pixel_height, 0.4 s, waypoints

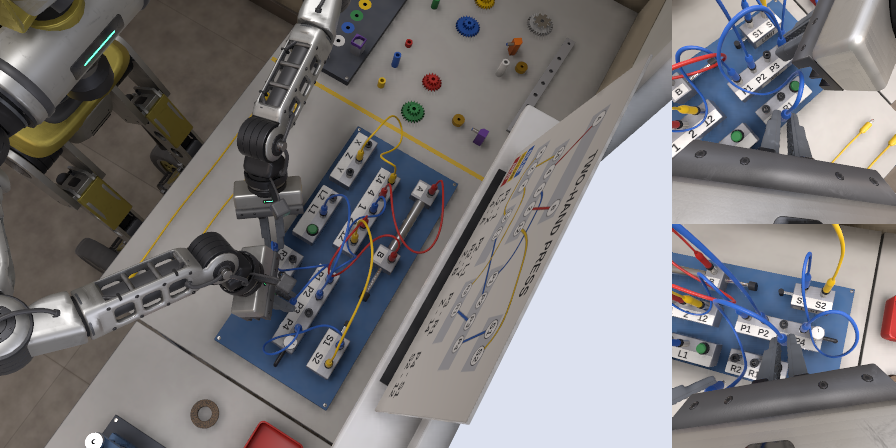R 1 1060 223, 53 84 -12, -10 -7 -99, 11. L -25 1052 328, 10 85 -52, -99 5 -10, 11. Base. Camera 1163, 8 94 33, 100 -8 0

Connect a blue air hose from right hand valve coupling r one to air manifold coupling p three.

R303306093507510484489 L281263091485495502489 B500500500
